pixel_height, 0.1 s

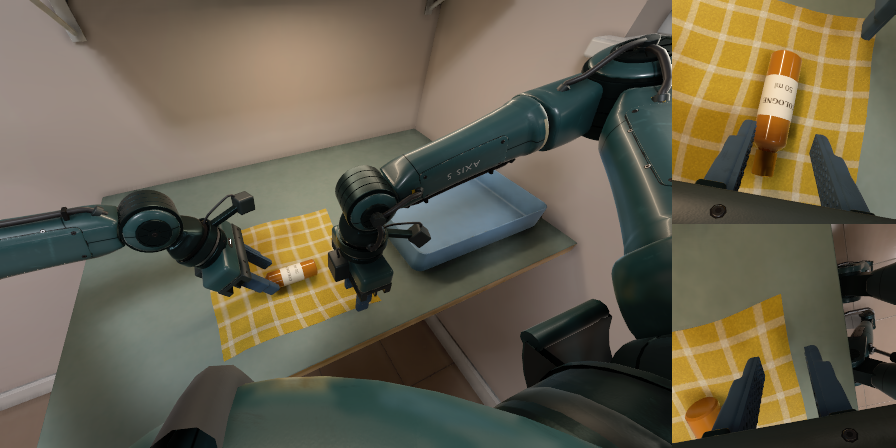R 35 414 251, 0 100 0, 38 0 -93, 36. L -123 406 282, 50 84 21, 38 0 -93, 48. Base. Camera 460, 0 70 71, 100 0 0

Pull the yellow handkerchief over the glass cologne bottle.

R355292045 L257287055492500517500
